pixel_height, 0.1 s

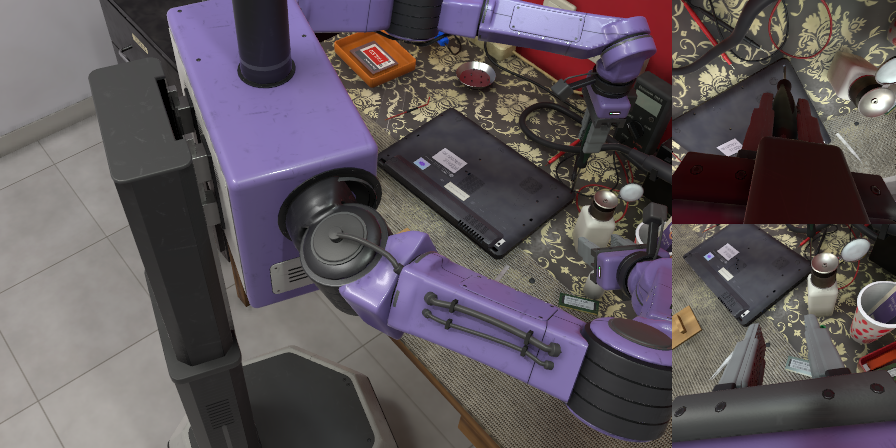R 405 919 696, -9 58 81, 99 0 11, 42. L 447 935 946, 0 100 0, 2 0 -100, 23. Base. Camera 1096, 0 78 63, 100 1 0

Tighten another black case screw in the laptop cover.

R599245177 L589141156500537500477 B500500500
